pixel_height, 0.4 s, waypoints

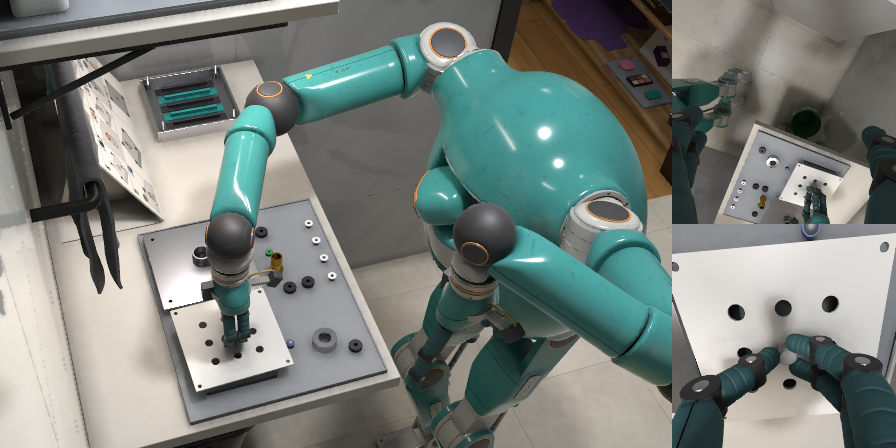R -96 1291 939, -2 100 0, 33 1 -94, 5, tips 0 -12 145, 12 10 146, -12 11 146. L 222 1030 727, 1 100 0, -76 1 -65, 126, tips 0 75 145, 12 -74 147, -12 -74 147. Base. Camera 1350, 5 74 68, 100 -6 0

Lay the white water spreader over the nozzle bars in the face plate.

R217248090500500499495t500509496i500493497m500493497 L454350319500500500500 B500500500
